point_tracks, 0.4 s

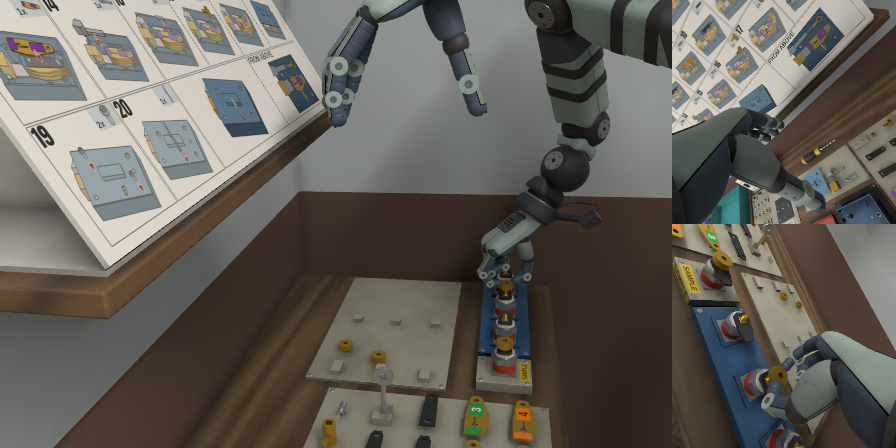R 263 98 1018, 6 94 34, -98 12 -16, 9, tips 15 24 90, 15 53 91, 5 38 53, -8 36 47. L 52 -86 478, 6 94 34, 99 -3 -10, 81, tips 13 10 103, 18 -89 104, 3 -89 105, -11 -90 102. Base. Camera 1320, -6 -94 -34
0: (505.9, 213.0, 0.977)
1: (512.2, 284.5, 1.020)
2: (495.0, 287.0, 1.016)
3: (0.015, 0.024, 0.090)
4: (0.015, 0.053, 0.091)
5: (0.005, 0.038, 0.053)
6: (-0.008, 0.036, 0.047)
10: (402.3, -74.8, 0.437)
11: (476.4, 101.6, 0.473)
12: (338.0, 107.9, 0.483)
13: (0.013, 0.010, 0.103)
14: (0.018, -0.089, 0.104)
15: (0.003, -0.089, 0.105)
16: (-0.011, -0.090, 0.102)
base: (0.000, 0.000, 0.000)

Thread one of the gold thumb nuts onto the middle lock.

0: (504.2, 212.6, 0.978)
1: (509.7, 284.1, 1.020)
2: (497.6, 286.1, 1.017)
3: (0.015, 0.030, 0.088)
4: (0.016, 0.046, 0.088)
5: (0.005, 0.037, 0.054)
10: (403.9, -75.6, 0.437)
11: (478.0, 100.9, 0.473)
12: (339.5, 107.2, 0.483)
